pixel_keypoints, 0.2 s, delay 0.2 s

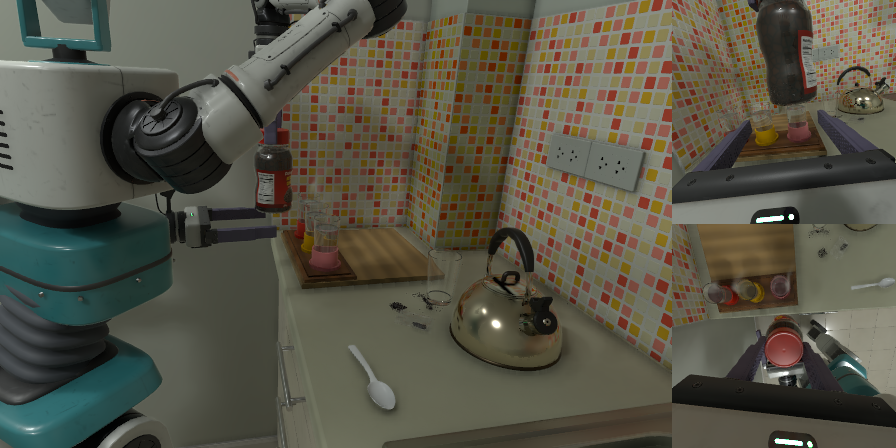R -127 -178 892, -4 95 31, 1 31 -95, 64. L -155 -5 967, 95 -6 32, 32 32 -89, 120. Base. Camera 437, 5 -95 -32

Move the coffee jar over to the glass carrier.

R421327535424409528417420541 L372500500 B500500500
